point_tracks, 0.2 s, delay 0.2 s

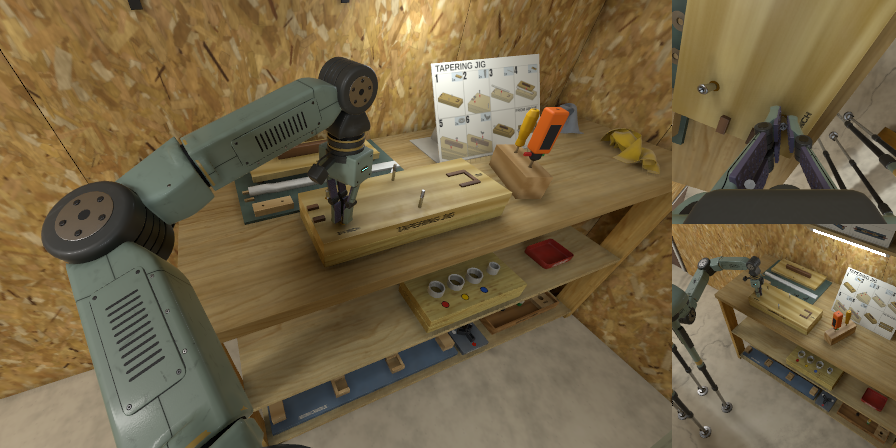R 17 -21 596, 0 75 66, 75 43 -50, 7. Base. Camera 476, 0 -75 -66
0: (344.4, 160.2, 0.517)
1: (338.0, 210.0, 0.603)
2: (348.2, 215.5, 0.589)
base: (0.000, 0.000, 0.000)

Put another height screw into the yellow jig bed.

0: (344.3, 160.1, 0.517)
1: (334.1, 207.9, 0.608)
2: (352.2, 217.7, 0.584)
